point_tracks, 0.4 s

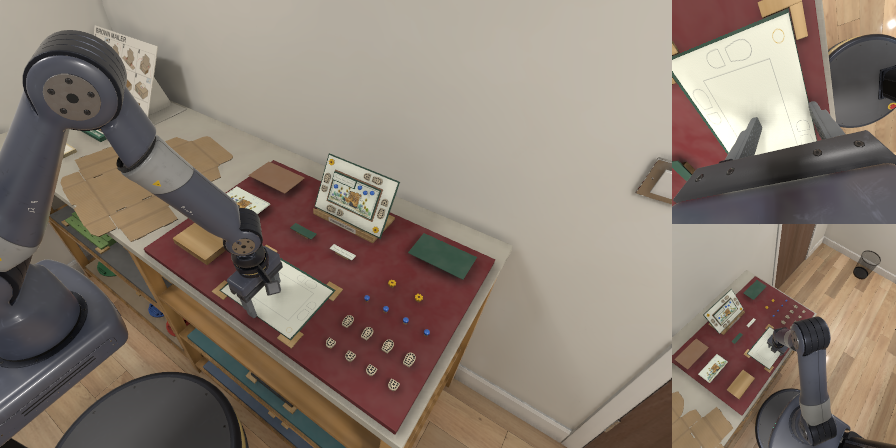R -162 170 880, 5 69 72, -59 60 -54, 70. Base. Camera 764, -1 -72 -69
0: (252.4, 265.3, 0.793)
1: (276.5, 284.4, 0.904)
2: (249.2, 312.6, 0.855)
base: (0.000, 0.000, 0.000)

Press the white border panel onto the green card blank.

0: (255.7, 263.6, 0.799)
1: (277.3, 285.2, 0.908)
2: (249.6, 312.0, 0.856)
